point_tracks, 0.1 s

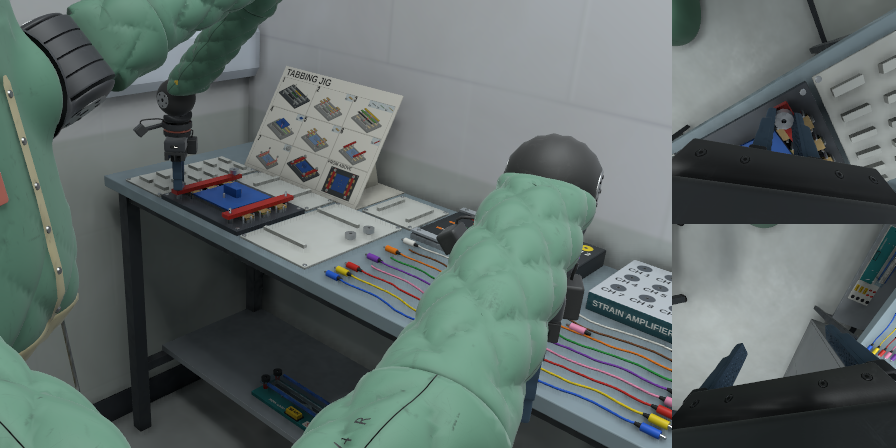R 186 153 758, -6 92 39, 19 -38 91, 110. L -377 -99 1781, -5 92 39, -6 -39 92, 23. Base. Camera 1500, 5 -92 -39
0: (535.7, 267.4, 0.711)
1: (519.0, 410.9, 0.699)
2: (514.7, 339.4, 0.817)
10: (176.4, 133.4, 1.735)
11: (179.1, 178.6, 1.801)
12: (176.6, 184.8, 1.762)
base: (0.000, 0.000, 0.000)

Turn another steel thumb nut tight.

0: (535.4, 267.3, 0.711)
1: (518.8, 410.9, 0.699)
2: (514.5, 339.3, 0.817)
10: (176.9, 133.3, 1.734)
11: (182.1, 177.6, 1.808)
12: (174.4, 185.6, 1.754)
